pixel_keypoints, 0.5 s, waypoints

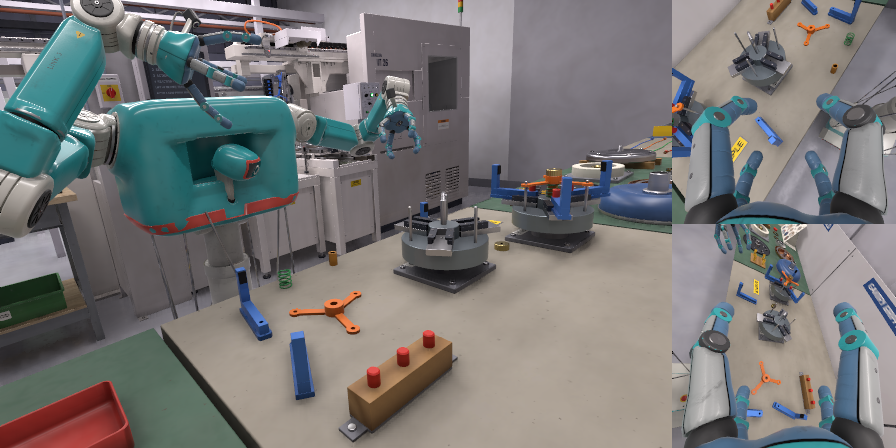R -163 -238 637, 89 31 33, 19 39 -90, 126, tips 0 -73 123, 72 0 123, 0 72 123, -72 0 123. L 174 -212 1014, -1 87 -49, -91 -21 -35, 85, tips 0 53 123, 46 0 123, 0 -46 123, -46 0 123. Base. Camera 330, -9 -96 -27

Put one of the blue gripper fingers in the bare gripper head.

R330239500 L568357451562420492585422486t500480500i485500500m500515500r515500500 B500500500
